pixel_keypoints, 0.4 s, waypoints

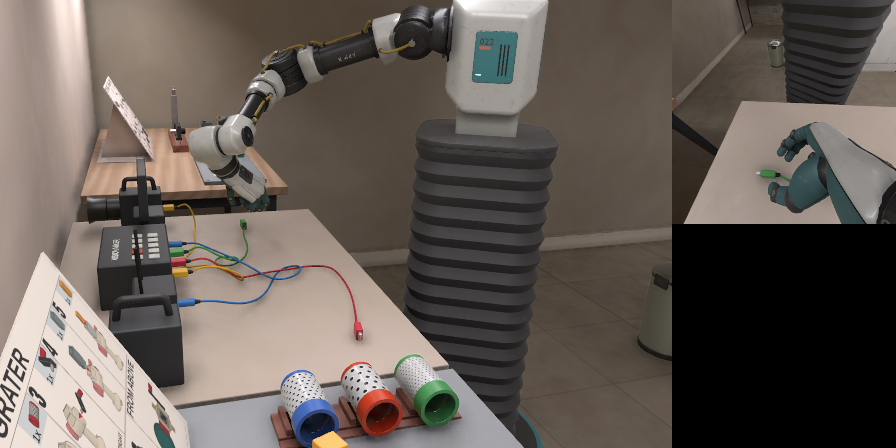R -225 -51 1481, -27 57 77, 96 19 19, 37, tips 15 20 124, 23 72 125, 6 73 125, -10 40 66, -21 39 60. Base. Camera 503, 4 -95 -32

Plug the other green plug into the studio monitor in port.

R416423516396477504422477511t500500500i500500500m499500500l500500500 B500500500
